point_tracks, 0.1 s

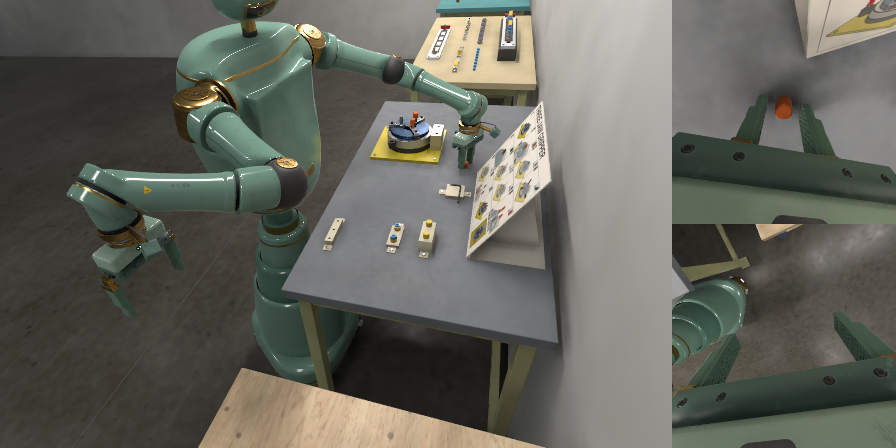R -330 113 756, 10 77 63, -44 60 -67, 110. L 448 -213 1437, 10 77 63, -74 48 -47, 38. Base. Camera 805, -10 -77 -63
0: (126.3, 235.4, 0.681)
1: (178.2, 261.3, 0.800)
2: (125.9, 311.6, 0.713)
10: (468.1, 129.9, 1.361)
11: (459.4, 165.0, 1.424)
12: (469.4, 158.2, 1.451)
base: (0.000, 0.000, 0.000)

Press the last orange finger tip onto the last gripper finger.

0: (126.3, 235.4, 0.681)
1: (178.2, 261.3, 0.800)
2: (125.9, 311.5, 0.713)
10: (468.2, 130.0, 1.361)
11: (462.8, 162.8, 1.432)
12: (466.2, 160.4, 1.442)
